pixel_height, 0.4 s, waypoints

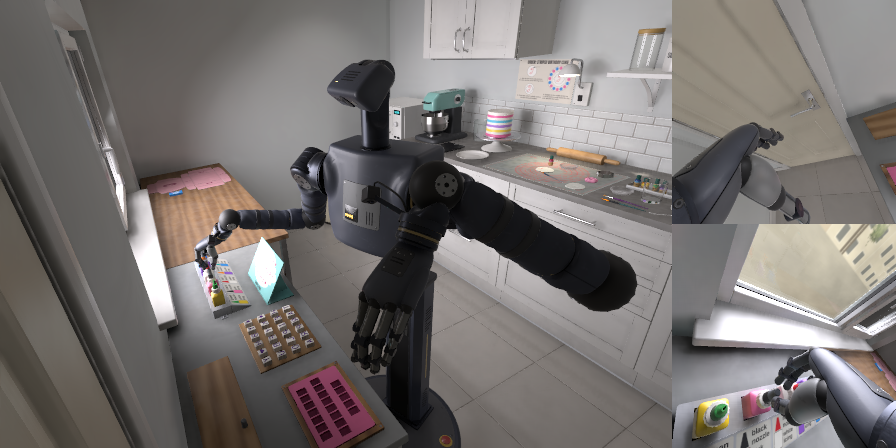R -523 711 1183, -7 100 2, -97 -7 21, 16, tips 15 31 124, 24 62 125, 6 63 125, -10 40 65, -22 40 57. L 44 386 424, 0 100 0, 67 0 74, 96, tips 15 12 123, 21 -106 124, 4 -106 125, -13 -107 122, -28 -104 102. Base. Camera 860, -3 44 90, 100 7 0

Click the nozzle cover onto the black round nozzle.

R209268136500500500502t500499500i500501500m500501500r500500500l500500502 L383331474 B500500500
